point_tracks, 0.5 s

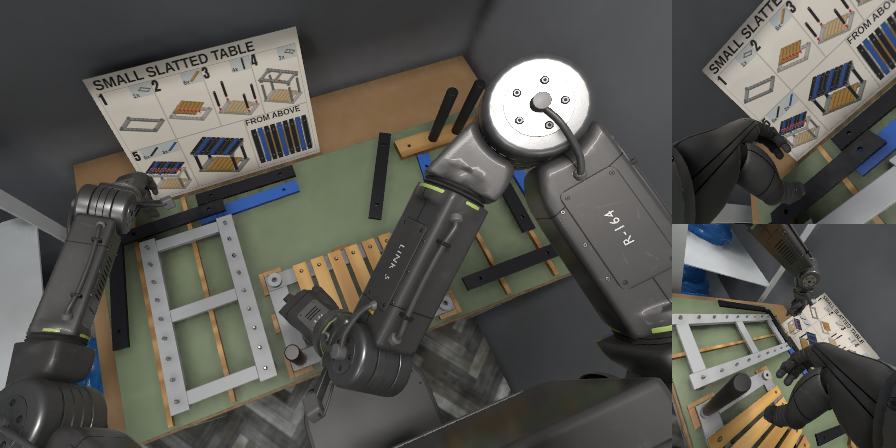R -47 156 594, -2 38 92, -71 -66 25, 35, tips 12 14 105, 20 62 106, 5 61 105, -9 36 48, -18 35 43. L -371 -43 780, -2 38 92, 35 87 -35, 38, tips 13 -14 104, 20 -65 105, 6 -64 105, -9 -34 55, -19 -34 49. Base. Camera 847, 2 -38 -92
0: (299.8, 311.1, 0.483)
1: (317.0, 337.4, 0.587)
2: (292.3, 311.7, 0.601)
3: (0.012, 0.014, 0.105)
4: (0.020, 0.062, 0.106)
5: (0.005, 0.061, 0.105)
6: (-0.009, 0.036, 0.048)
7: (-0.018, 0.035, 0.043)
10: (122.6, 171.6, 0.669)
11: (154.3, 214.0, 0.770)
12: (149.2, 189.5, 0.790)
13: (0.013, -0.014, 0.104)
14: (0.020, -0.065, 0.105)
15: (0.006, -0.064, 0.105)
16: (-0.009, -0.034, 0.055)
17: (-0.019, -0.034, 0.049)
base: (0.000, 0.000, 0.000)

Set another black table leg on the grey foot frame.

0: (360.8, 213.0, 0.534)
1: (371.3, 255.0, 0.637)
2: (339.7, 229.8, 0.653)
3: (0.012, 0.008, 0.104)
4: (0.020, 0.070, 0.105)
5: (0.006, 0.070, 0.105)
6: (-0.008, 0.033, 0.054)
7: (-0.017, 0.033, 0.049)
10: (123.1, 171.3, 0.669)
11: (154.6, 213.6, 0.770)
12: (149.5, 189.3, 0.791)
13: (0.013, -0.014, 0.105)
16: (-0.008, -0.034, 0.055)
17: (-0.018, -0.034, 0.049)
